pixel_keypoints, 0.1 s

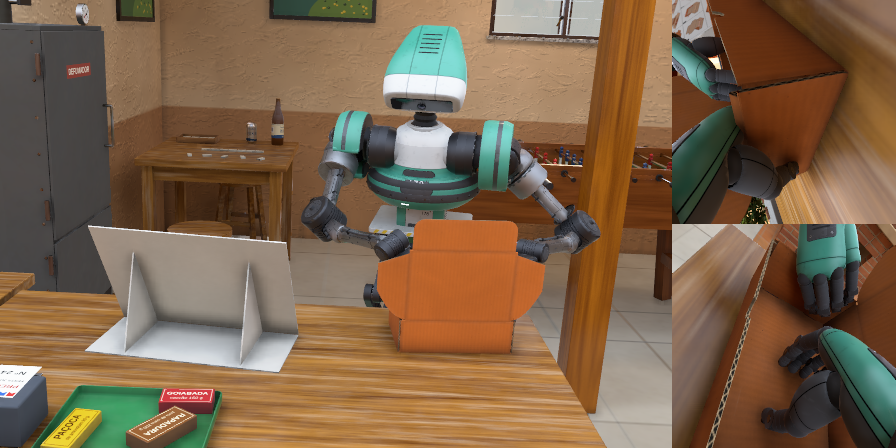R 224 243 1688, -3 97 24, 98 8 -17, 52, tips 16 13 125, 21 81 126, 4 80 125, -12 81 121, -27 83 109. L 383 239 1649, 8 82 -57, 100 -7 4, 6, tips 18 -39 123, 20 -60 125, 4 -59 124, -12 -57 122, -27 -59 109. Base. Camera 1461, 4 -96 -26

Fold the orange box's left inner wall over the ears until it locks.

R598591503580662503609666503t502506499i500504500m500500500r500500500l500499500 L655596502671663502662665502t499468482i499520492m501507497r501504498l500499500 B500500500
